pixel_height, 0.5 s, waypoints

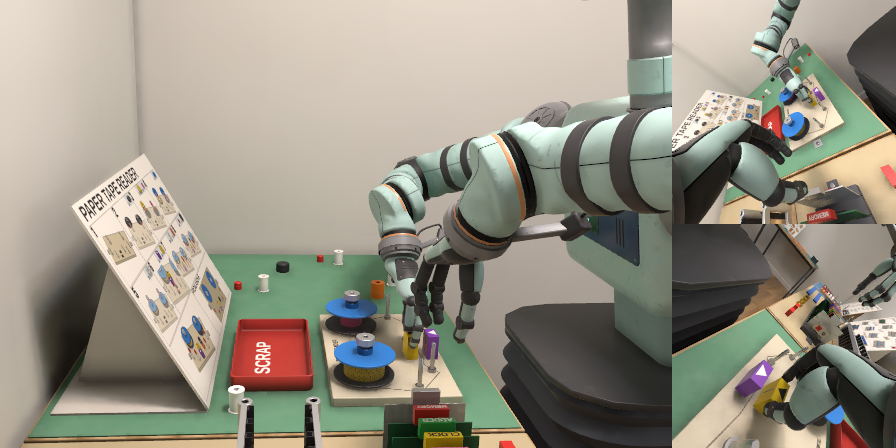R 123 393 895, 0 100 0, 9 0 -100, 14, tips 12 21 104, 12 56 105, 6 38 53. L 125 267 643, 0 100 0, 42 0 -91, 33, tips 13 -17 104, 18 -62 105, 3 -62 105. Base. Camera 438, 1 25 97, 100 -3 0

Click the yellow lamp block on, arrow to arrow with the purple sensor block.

R410333048500500500499t500499500i500501500m500500500 L446322172500500500499t500500500i500500500m500500500 B500500500
